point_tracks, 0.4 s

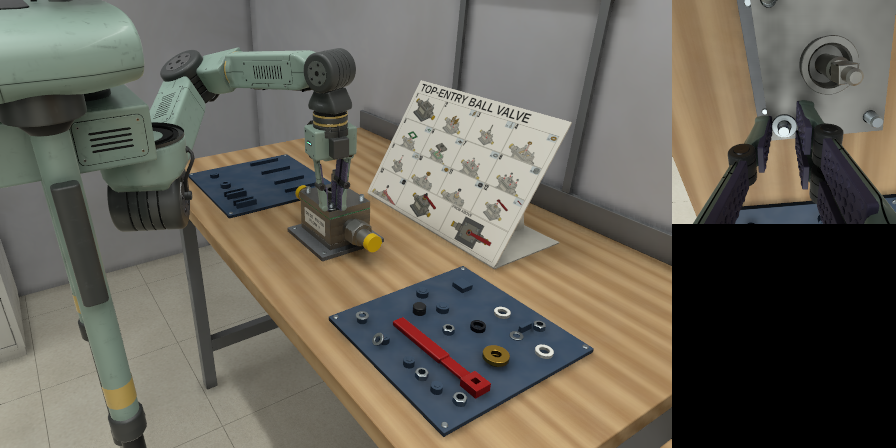R -9 -47 1028, 1 89 46, 90 -20 38, 20. Base. Camera 534, 0 -89 -46
0: (329.6, 139.2, 0.973)
1: (320.9, 200.6, 1.020)
2: (339.4, 196.8, 1.035)
base: (0.000, 0.000, 0.000)

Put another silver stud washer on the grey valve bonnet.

0: (329.6, 139.2, 0.973)
1: (319.7, 200.8, 1.019)
2: (340.5, 196.5, 1.036)
